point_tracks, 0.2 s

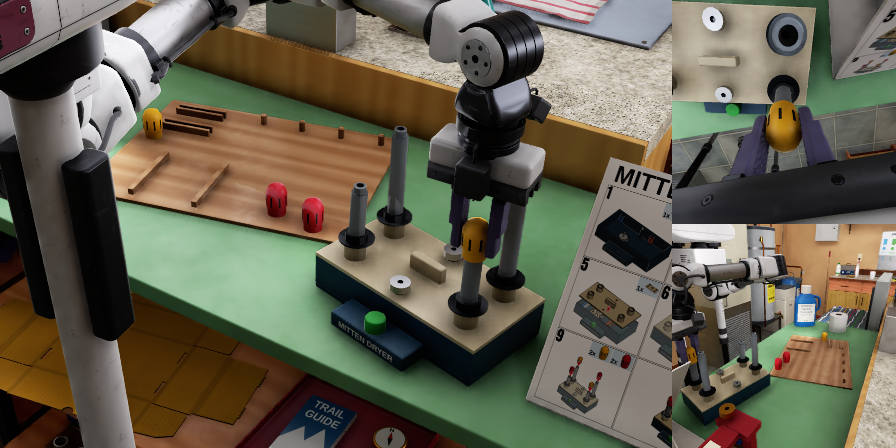R 154 17 1030, -2 83 55, 86 30 -41, 30. Base. Camera 768, 2 -83 -56
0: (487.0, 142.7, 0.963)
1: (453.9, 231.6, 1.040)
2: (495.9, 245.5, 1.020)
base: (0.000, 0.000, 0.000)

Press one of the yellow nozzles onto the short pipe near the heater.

0: (486.9, 143.0, 0.963)
1: (466.4, 235.4, 1.035)
2: (483.2, 241.0, 1.026)
